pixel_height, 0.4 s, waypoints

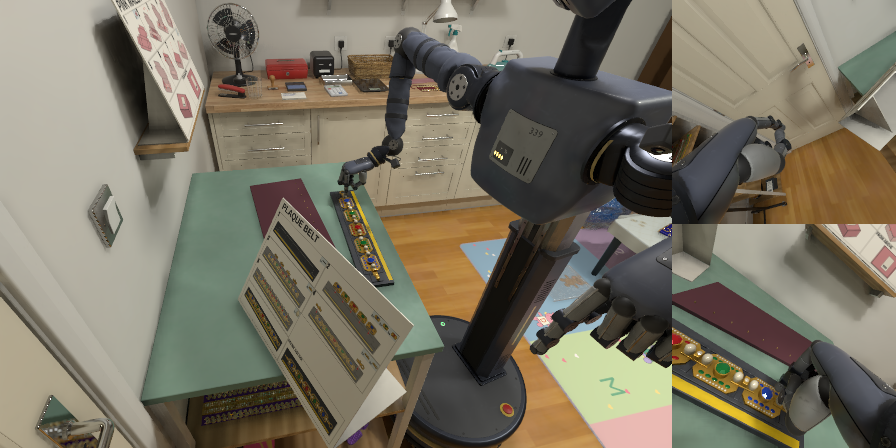R 56 665 1020, -28 95 -13, -93 -30 -20, 0, tips 21 44 80, 17 48 124, 6 44 74, -10 40 66, -22 39 59. L 275 305 206, 0 100 0, 93 0 37, 0, tips 33 -78 94, 28 -110 122, 5 -40 64, -10 -38 59, -22 -37 55. Base. Camera 718, 2 62 78, 100 -3 0

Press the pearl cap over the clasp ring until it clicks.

R345191042500500500500t500500500i500500500m500500500r500500500l500500500 L594337414t500500500i500501500m500500500r500500500l500500501 B500500500
